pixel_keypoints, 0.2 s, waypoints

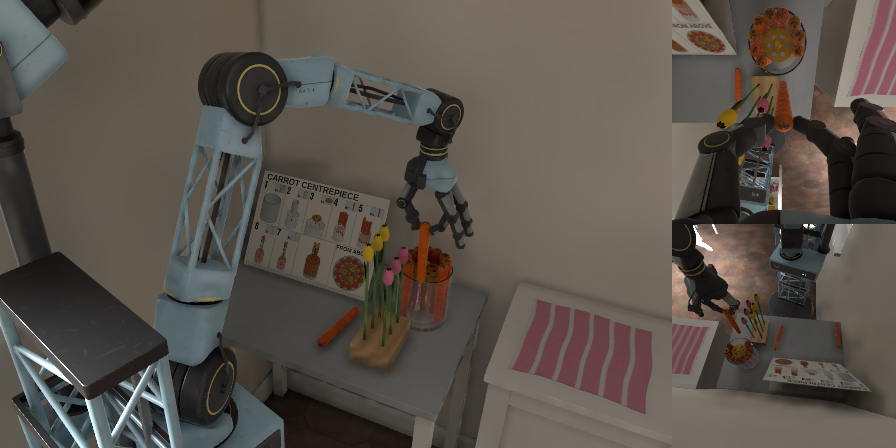R 211 1 1381, -2 86 51, 88 25 -41, 21, tips 0 -24 176, 30 96 176, 0 20 177, -30 96 176. Base. Camera 1806, 2 -86 -51

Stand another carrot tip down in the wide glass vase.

R595405519585472514595474522t500506498i500500500m500489497r500500500 B500500500
